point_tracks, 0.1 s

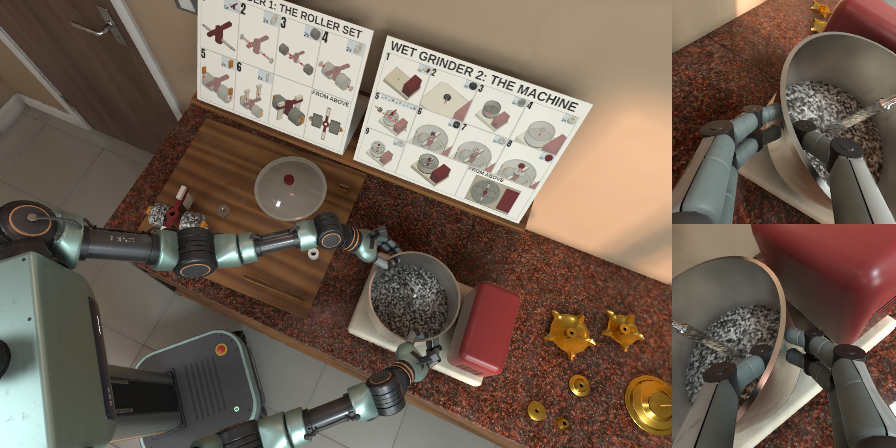R 237 293 1088, 56 -27 78, 54 84 -10, 0, tips 0 -7 144, 12 8 146, -12 8 146. L 163 91 1171, 78 32 54, 6 82 -57, 0, tips 0 6 144, 12 -9 146, -12 -9 145. Base. Camera 1300, 0 -38 -92
0: (408.1, 363.4, 0.994)
1: (426.3, 335.3, 1.089)
2: (430.7, 342.1, 1.087)
3: (0.000, -0.007, 0.144)
4: (0.012, 0.008, 0.146)
5: (-0.012, 0.008, 0.146)
10: (362.1, 243.3, 1.106)
11: (395.4, 259.4, 1.165)
12: (394.4, 253.1, 1.177)
13: (0.000, 0.006, 0.144)
14: (0.012, -0.009, 0.146)
15: (-0.012, -0.009, 0.145)
base: (0.000, 0.000, 0.000)

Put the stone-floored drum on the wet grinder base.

0: (408.7, 363.8, 0.992)
1: (426.7, 335.4, 1.087)
2: (431.2, 342.2, 1.085)
3: (0.000, 0.019, 0.126)
4: (0.012, -0.013, 0.135)
5: (-0.012, -0.014, 0.134)
10: (362.6, 242.9, 1.103)
11: (395.9, 259.3, 1.162)
12: (394.9, 252.8, 1.174)
13: (0.000, -0.020, 0.127)
14: (0.012, 0.014, 0.134)
15: (-0.012, 0.010, 0.135)
